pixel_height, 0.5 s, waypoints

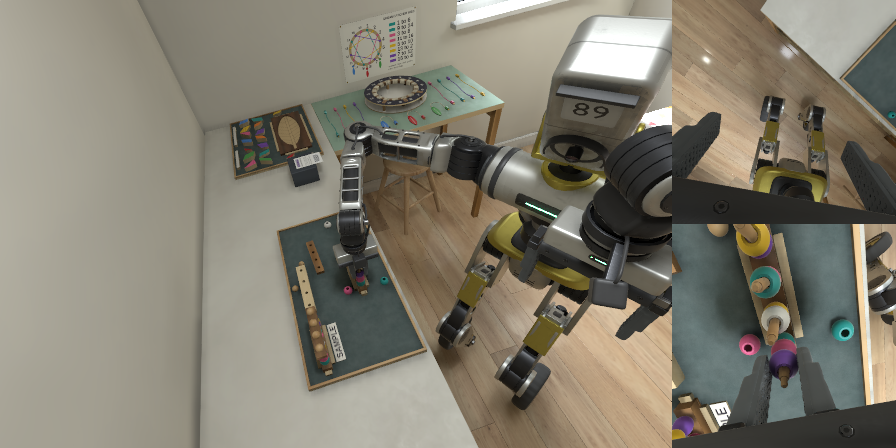R -52 799 561, 0 100 0, 96 0 26, 24. L 248 425 228, 0 100 0, -67 0 74, 110. Base. Camera 891, -11 72 69, 99 15 0

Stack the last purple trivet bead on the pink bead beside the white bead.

R358272091500500500518 L572297467 B500500500
